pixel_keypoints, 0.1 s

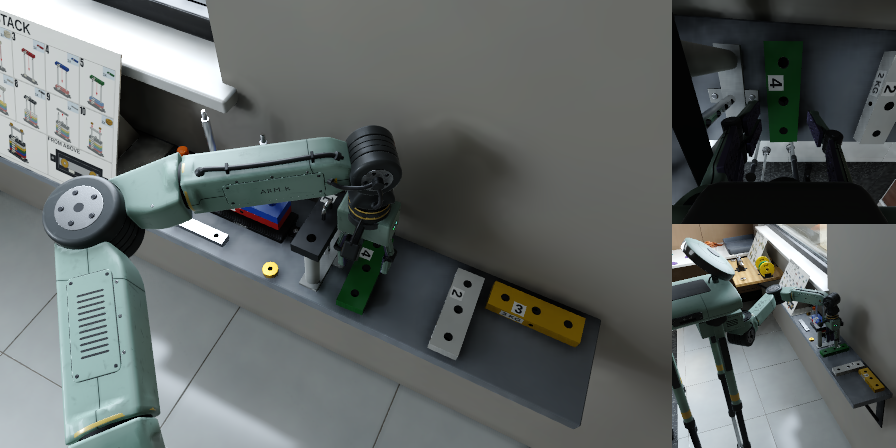R 51 58 852, 1 57 82, 92 32 -24, 60. Base. Camera 806, 2 -56 -83

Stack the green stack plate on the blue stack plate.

R529500525506548522548570522 B500500500
